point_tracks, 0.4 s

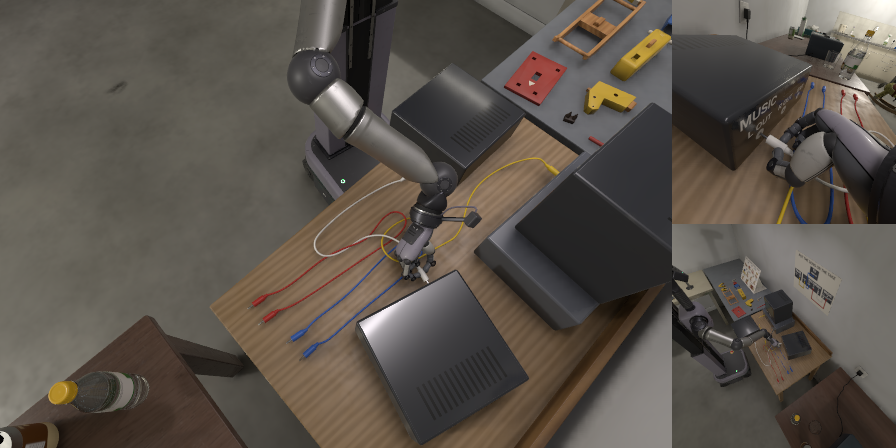R 176 106 775, 33 76 56, -83 51 -20, 3, tips 15 27 90, 15 48 92, 6 37 55, -9 36 49. Base. Camera 1560, -2 -40 -92
0: (407.2, 230.9, 0.708)
1: (424.3, 271.2, 0.778)
2: (415.7, 277.1, 0.773)
3: (0.015, 0.027, 0.090)
4: (0.015, 0.048, 0.092)
5: (0.006, 0.037, 0.055)
6: (-0.009, 0.036, 0.049)
base: (0.000, 0.000, 0.000)

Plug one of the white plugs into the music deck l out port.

0: (408.3, 232.1, 0.706)
1: (424.9, 272.8, 0.776)
2: (417.3, 278.0, 0.772)
3: (0.016, 0.031, 0.090)
4: (0.016, 0.044, 0.090)
base: (0.000, 0.000, -0.001)
